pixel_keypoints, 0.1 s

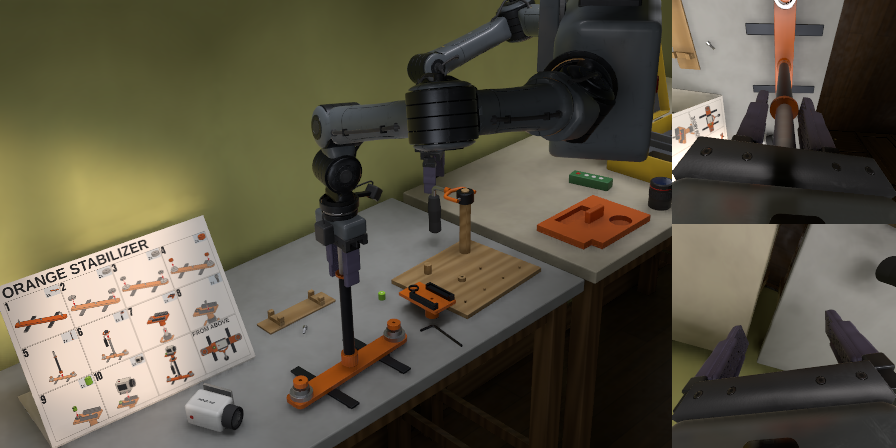R 247 -110 2252, 6 89 46, -30 45 -84, 94. L 15 90 1636, 6 89 46, 56 35 -75, 38. Base. Camera 1049, -6 -89 -46

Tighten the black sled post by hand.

L503485500519581499495563501 B500500500
